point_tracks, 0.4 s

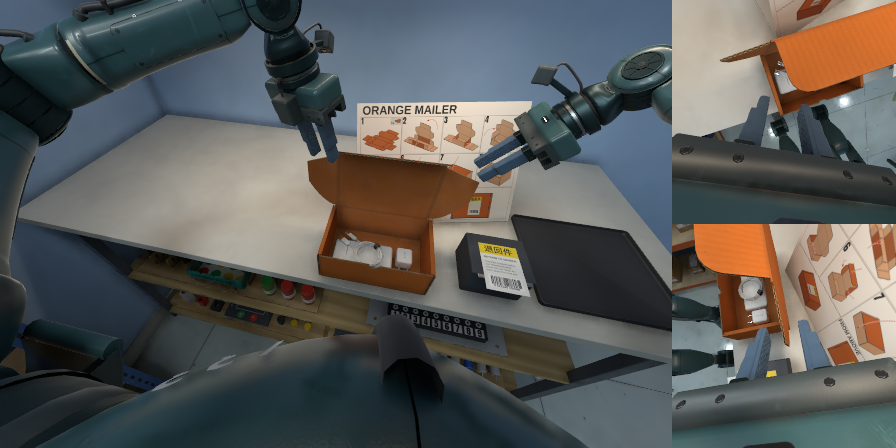R 281 -107 472, -63 41 66, 21 -72 66, 34. L -23 -127 433, 24 59 77, 74 41 -54, 34. Base. Camera 508, 0 -67 -74
0: (561.1, 123.5, 0.393)
1: (486.0, 175.0, 0.454)
2: (480.9, 158.6, 0.489)
10: (297.3, 77.8, 0.340)
11: (333.4, 153.6, 0.418)
12: (311.4, 145.9, 0.447)
base: (0.000, 0.000, 0.000)

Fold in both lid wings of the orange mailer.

0: (561.0, 123.5, 0.393)
1: (486.0, 175.0, 0.454)
2: (480.9, 158.7, 0.489)
10: (266.6, 85.8, 0.382)
11: (312.2, 152.6, 0.444)
12: (305.1, 141.3, 0.483)
